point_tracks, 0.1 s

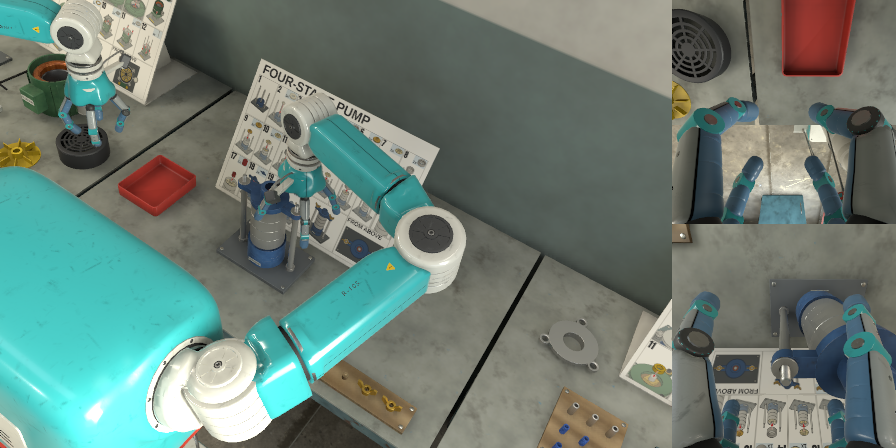R -70 -22 1131, -14 66 74, -21 -75 63, 126, tips 0 -73 123, 70 0 126, 0 72 123, -73 0 123. L -452 -183 1183, -12 66 74, 97 -7 23, 59, tips 0 36 123, 37 0 124, 0 -37 123, -36 0 123. Base. Camera 1004, 13 -67 -74
0: (302.7, 162.1, 1.042)
1: (303.2, 241.5, 1.084)
2: (289.8, 182.4, 1.177)
3: (0.000, -0.073, 0.123)
4: (0.070, 0.000, 0.126)
5: (0.000, 0.072, 0.123)
6: (-0.073, 0.000, 0.123)
10: (85.9, 73.4, 1.094)
11: (118.7, 125.8, 1.192)
12: (74.5, 127.3, 1.174)
13: (0.000, 0.036, 0.123)
14: (0.037, 0.000, 0.124)
15: (0.000, -0.037, 0.123)
16: (-0.036, 0.000, 0.123)
base: (0.000, 0.000, 0.000)

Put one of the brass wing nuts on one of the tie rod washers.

0: (308.2, 159.5, 1.027)
1: (307.6, 236.2, 1.075)
2: (295.3, 183.7, 1.156)
3: (0.000, -0.060, 0.123)
4: (0.061, 0.000, 0.123)
5: (0.000, 0.060, 0.123)
6: (-0.061, 0.000, 0.123)
10: (85.8, 73.4, 1.094)
11: (118.6, 125.8, 1.192)
12: (74.5, 127.3, 1.174)
13: (0.000, 0.037, 0.123)
14: (0.037, 0.000, 0.123)
15: (0.000, -0.036, 0.123)
